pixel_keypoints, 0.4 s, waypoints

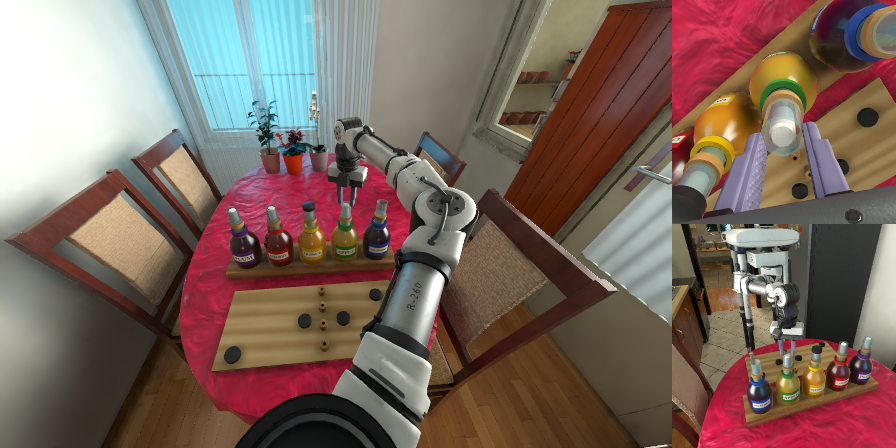R 34 -76 740, 0 76 65, 94 23 -27, 31. Base. Head -11 40. Camera 1464, 0 -77 -64

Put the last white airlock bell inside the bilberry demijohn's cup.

R520416411511468422526472420 B500500500
